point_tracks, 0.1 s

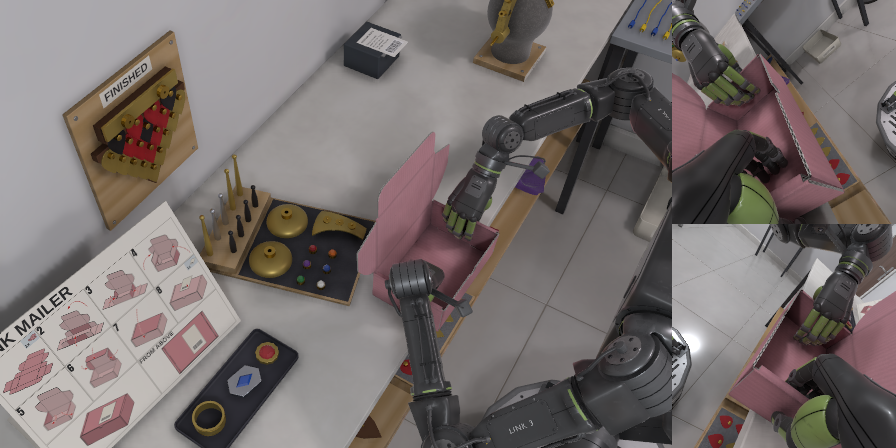R 288 14 1569, -1 63 77, -58 63 -52, 3, tips 16 41 122, 22 59 125, 4 60 124, -12 61 120, -27 61 109. L 172 162 1471, -12 63 76, -50 63 -60, 58, tips 14 -10 124, 19 -83 125, 4 -82 125, -12 -78 122, -27 -80 109. Base. Camera 1262, 0 -63 -77
0: (477.8, 192.5, 1.476)
1: (471.2, 226.2, 1.575)
2: (466.0, 233.0, 1.563)
3: (0.016, 0.041, 0.122)
4: (0.022, 0.059, 0.125)
5: (0.004, 0.060, 0.124)
6: (-0.012, 0.061, 0.120)
7: (-0.027, 0.061, 0.109)
10: (433.2, 268.1, 1.379)
11: (411.8, 316.5, 1.448)
12: (428.2, 289.8, 1.494)
13: (0.014, -0.010, 0.124)
14: (0.019, -0.083, 0.125)
15: (0.004, -0.082, 0.125)
16: (-0.012, -0.078, 0.122)
17: (-0.027, -0.080, 0.109)
base: (0.000, 0.000, 0.000)

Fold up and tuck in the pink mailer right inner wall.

0: (475.9, 198.4, 1.487)
1: (469.9, 231.9, 1.585)
2: (465.5, 237.8, 1.575)
3: (0.016, 0.043, 0.121)
4: (0.021, 0.059, 0.125)
5: (0.004, 0.061, 0.124)
6: (-0.013, 0.063, 0.120)
7: (-0.027, 0.063, 0.109)
10: (433.5, 271.1, 1.389)
11: (411.9, 320.0, 1.454)
12: (427.9, 294.6, 1.502)
13: (0.015, -0.012, 0.124)
14: (0.021, -0.083, 0.125)
15: (0.004, -0.083, 0.125)
16: (-0.012, -0.077, 0.122)
